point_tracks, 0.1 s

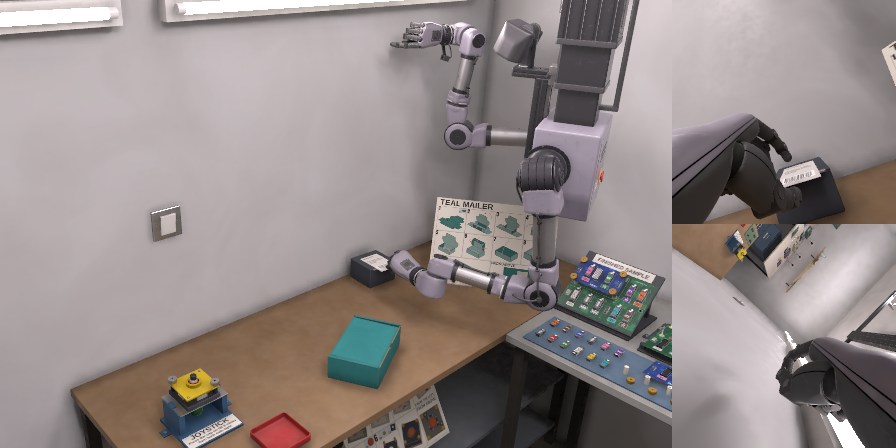R 198 -597 2100, -95 -20 24, -30 42 -86, 0, tips 32 78 95, 26 110 121, 5 40 64, -11 38 59, -27 36 54. L 208 141 2206, -25 25 94, 52 85 -9, 20, tips 15 -22 124, 23 -70 125, 5 -44 75, -11 -40 66, -27 -37 59. Base. Camera 1119, 2 -91 -40
0: (434.0, 41.4, 2.072)
1: (397.7, 35.6, 2.109)
2: (396.3, 36.7, 2.092)
3: (0.032, 0.078, 0.095)
4: (0.026, 0.110, 0.121)
5: (0.005, 0.040, 0.064)
6: (-0.011, 0.038, 0.059)
7: (-0.027, 0.036, 0.054)
10: (409.5, 257.9, 2.093)
11: (399.9, 270.0, 2.204)
12: (393.7, 259.9, 2.207)
13: (0.015, -0.022, 0.124)
14: (0.023, -0.070, 0.125)
15: (0.005, -0.044, 0.075)
16: (-0.011, -0.040, 0.066)
17: (-0.027, -0.037, 0.059)
base: (0.000, 0.000, 0.000)

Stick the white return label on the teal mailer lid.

0: (433.9, 41.4, 2.072)
1: (397.6, 35.6, 2.109)
2: (396.2, 36.7, 2.091)
4: (0.027, 0.110, 0.121)
6: (-0.012, 0.037, 0.060)
10: (410.8, 265.0, 2.105)
11: (400.0, 274.4, 2.218)
12: (394.0, 264.2, 2.219)
14: (0.023, -0.070, 0.126)
15: (0.005, -0.044, 0.074)
